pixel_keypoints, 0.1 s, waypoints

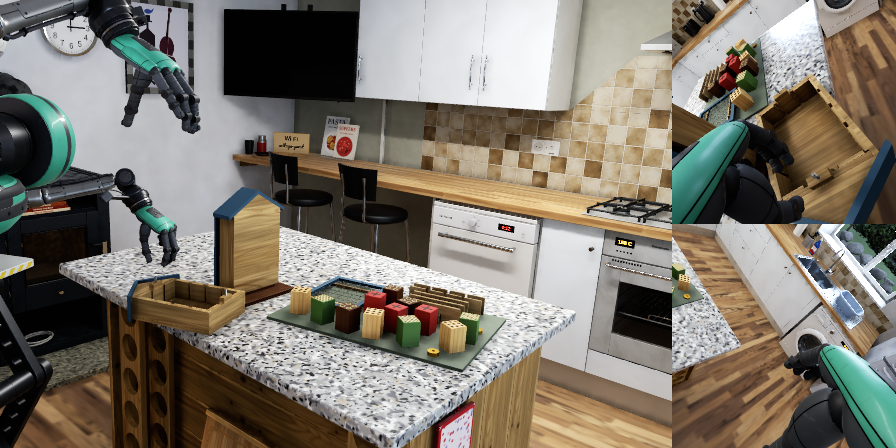R -283 -164 1004, -5 97 23, 97 10 -22, 96, tips 15 -12 123, 21 106 124, 4 106 125, -13 107 122, -28 104 102. L -464 91 1618, -4 97 22, -94 -11 32, 34, tips 15 -22 124, 24 -72 126, 6 -71 125, -10 -40 66, -21 -39 60. Base. Camera 608, 5 -97 -23

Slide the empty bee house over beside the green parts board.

R323232499293343499357350499 L321484499312548500332553499t500500500i500500500m500501500r500500500l501500499 B561487501
